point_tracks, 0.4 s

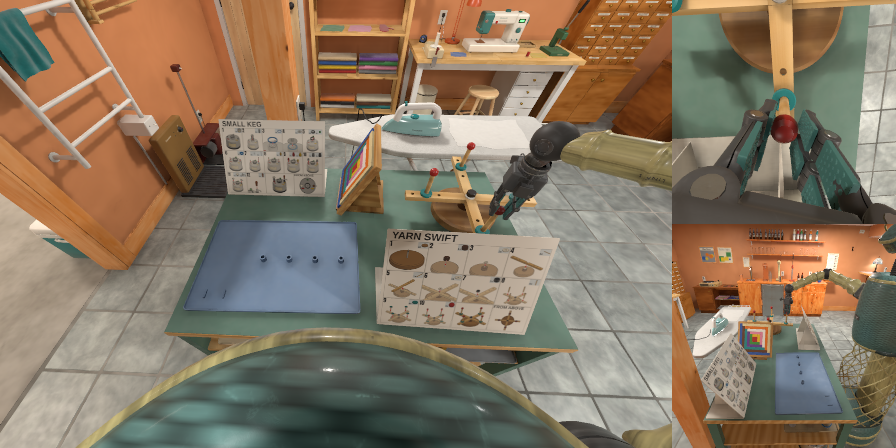R 494 -47 758, 0 60 80, 92 32 -24, 27. Base. Head 3 50. Camera 1565, 0 -64 -77
0: (523.7, 177.2, 0.662)
1: (491.7, 204.9, 0.764)
2: (508.3, 209.6, 0.752)
base: (0.000, 0.000, 0.000)
head: (0.057, 0.875)

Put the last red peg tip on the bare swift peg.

0: (522.9, 179.0, 0.665)
1: (495.4, 207.4, 0.764)
2: (502.9, 209.6, 0.758)
